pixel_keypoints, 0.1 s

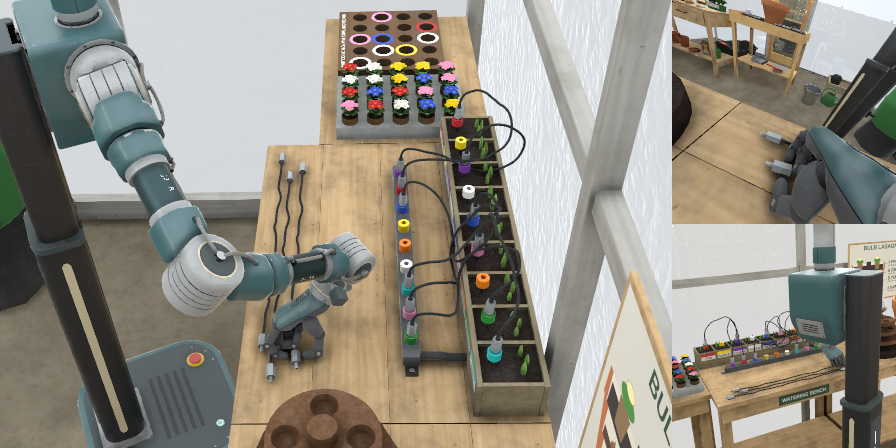R -74 251 1511, 4 94 35, -100 3 3, 13, tips 17 27 106, 17 67 108, 6 43 74, -10 41 66, -22 39 59. Base. Camera 1192, -3 -74 -67

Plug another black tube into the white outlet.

R455617502466703502451704502t500505500i500496501m500501500r500500500l500500500 B500500500
